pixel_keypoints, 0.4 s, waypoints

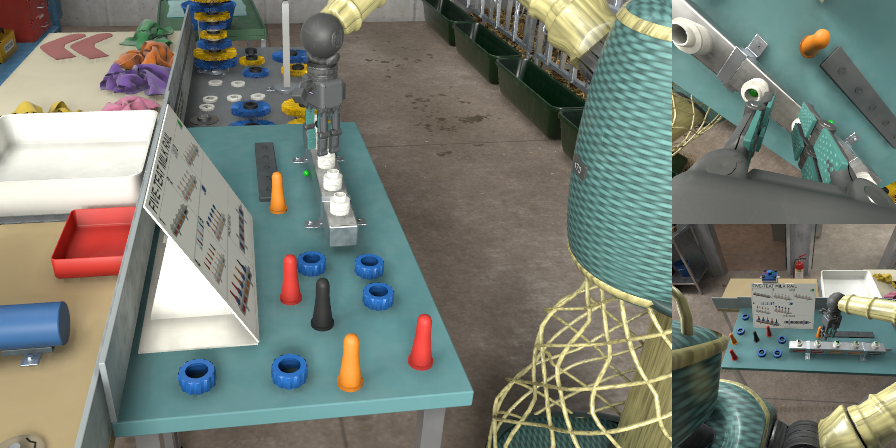R -29 -176 1452, -1 87 49, -55 -41 72, 34. Base. Camera 717, 2 -87 -50

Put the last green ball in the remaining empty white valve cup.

R472280529484361536462356520
